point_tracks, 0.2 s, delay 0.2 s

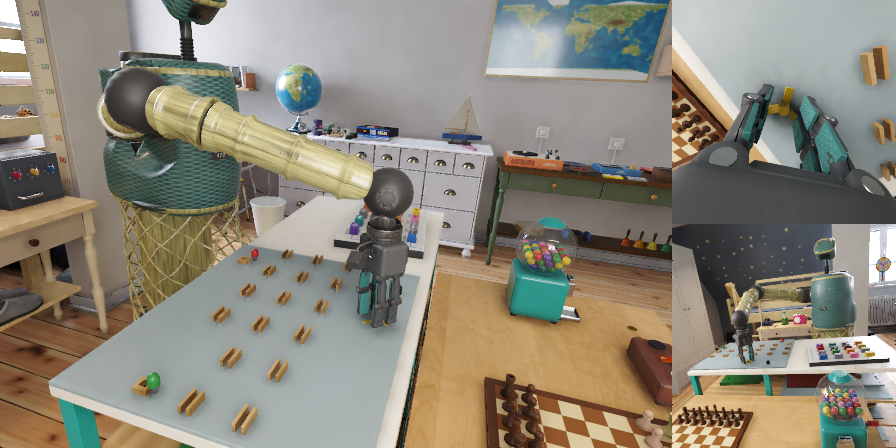R 78 163 750, -5 94 34, -47 -32 82, 38. Base. Camera 441, 5 -94 -34
0: (381.4, 251.0, 0.710)
1: (384.5, 316.3, 0.726)
2: (367.7, 301.2, 0.774)
base: (0.000, 0.000, 0.000)

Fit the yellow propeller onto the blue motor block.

0: (381.4, 250.8, 0.709)
1: (378.8, 311.0, 0.741)
2: (373.0, 305.8, 0.758)
